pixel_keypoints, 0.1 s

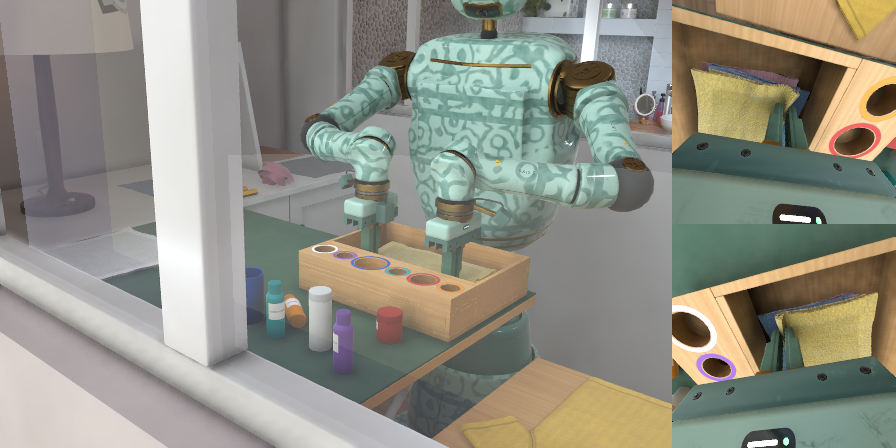R 68 62 1364, 0 95 30, 67 -22 71, 6. L 206 101 1246, -1 95 31, -67 22 -71, 6. Base. Camera 517, 1 -95 -30

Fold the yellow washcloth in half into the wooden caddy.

R534458501528549499538543502 L617489500607588496620579504 B500500500
